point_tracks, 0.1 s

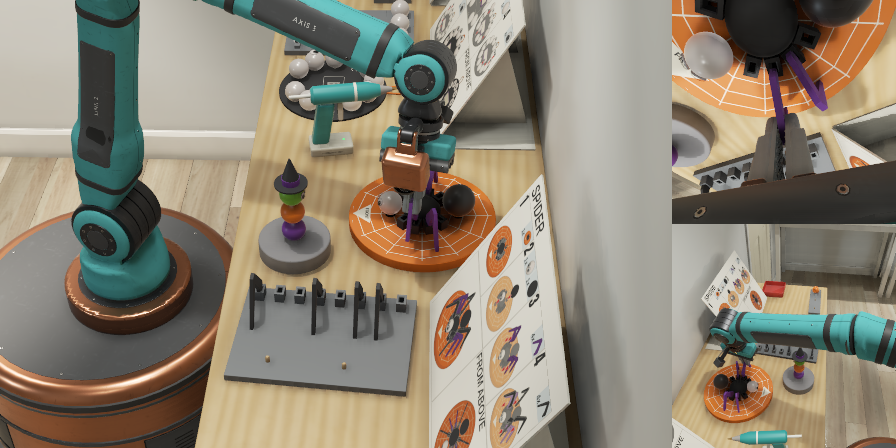R 123 -31 1791, -6 90 43, 95 18 -25, 5. Camera 2042, -3 -76 -65
0: (418.3, 134.1, 1.740)
1: (403.7, 202.4, 1.794)
2: (418.7, 205.2, 1.788)

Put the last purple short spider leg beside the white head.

0: (418.1, 134.7, 1.741)
1: (405.2, 203.2, 1.795)
2: (417.1, 205.4, 1.790)
